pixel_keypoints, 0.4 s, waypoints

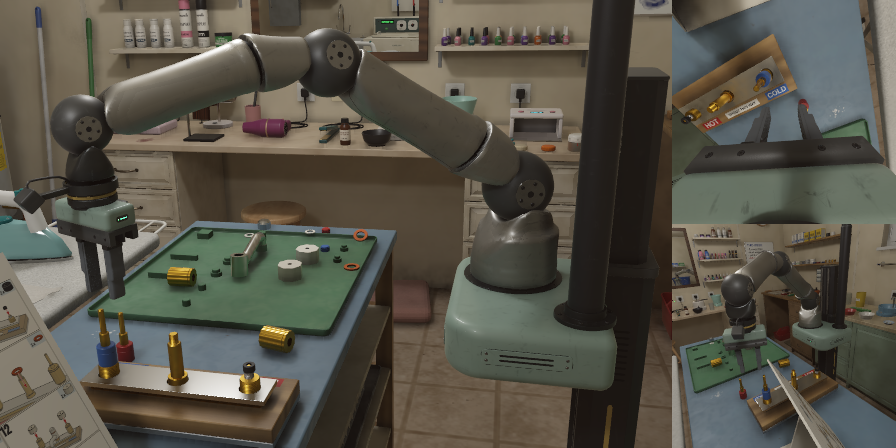R -319 85 979, 3 95 32, -82 -16 55, 39. Base. Camera 538, -3 -95 -32

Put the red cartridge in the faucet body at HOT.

R271501585 B500500500
